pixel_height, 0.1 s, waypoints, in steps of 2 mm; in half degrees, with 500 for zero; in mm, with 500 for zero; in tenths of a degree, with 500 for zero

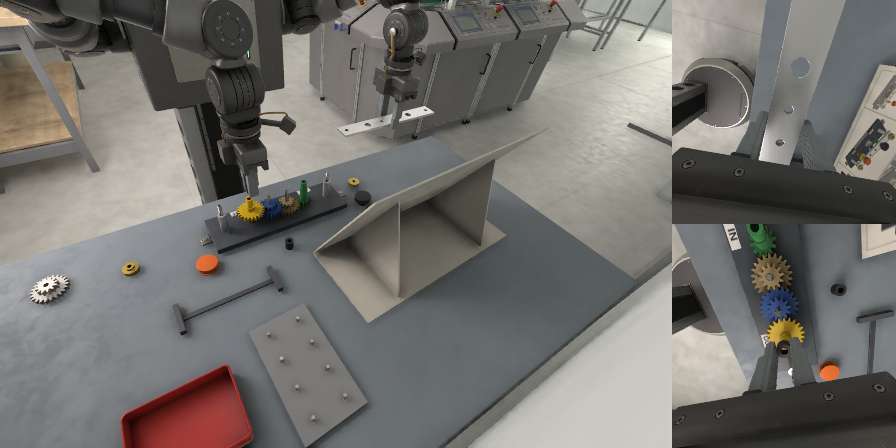R -148 443 531, 0 100 -1, 52 -1 -86, 17. L 160 404 779, 0 100 0, 52 0 -86, 39. Base. Camera 1401, 5 71 70, 100 -6 0

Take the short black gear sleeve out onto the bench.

R224192480501500501491 L387118499500500500490 B501500500
